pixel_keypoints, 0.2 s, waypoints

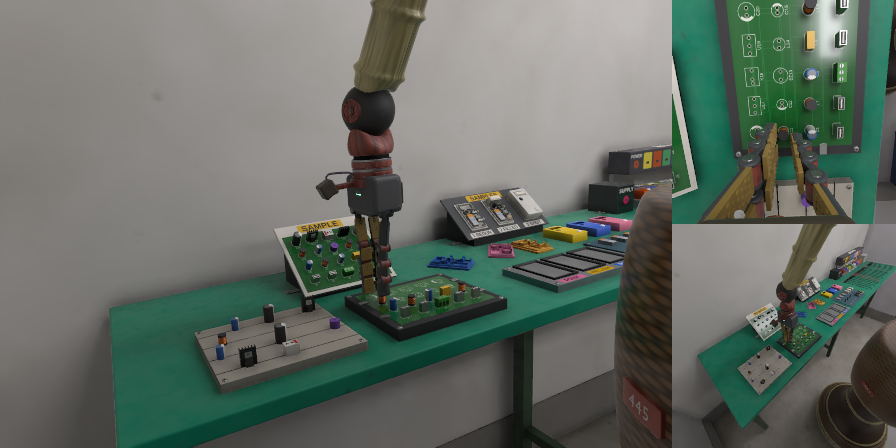R 71 96 775, 8 98 20, 44 14 -89, 15. Base. Camera 1111, -7 -98 -20

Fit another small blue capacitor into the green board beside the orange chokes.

R517469486516572491528581484 B500500500
